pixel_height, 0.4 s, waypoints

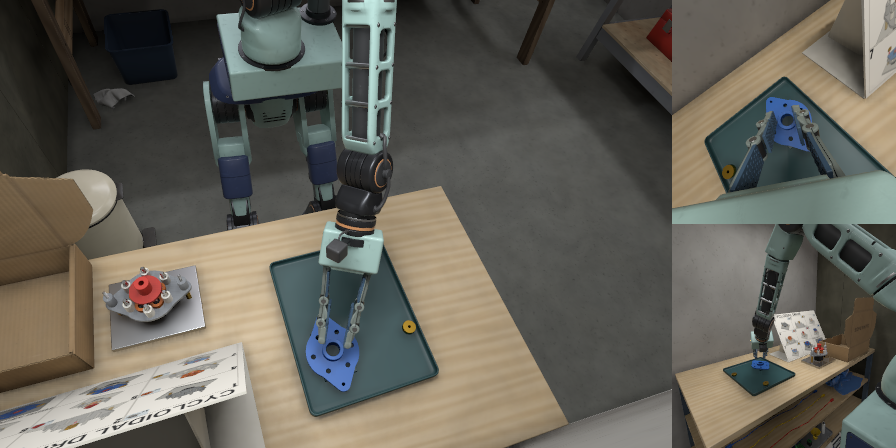R 56 731 262, -10 74 -67, -99 0 15, 30. Base. Camera 806, 6 83 55, 100 -8 0

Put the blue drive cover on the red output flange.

R334337058500500500512 B500500500
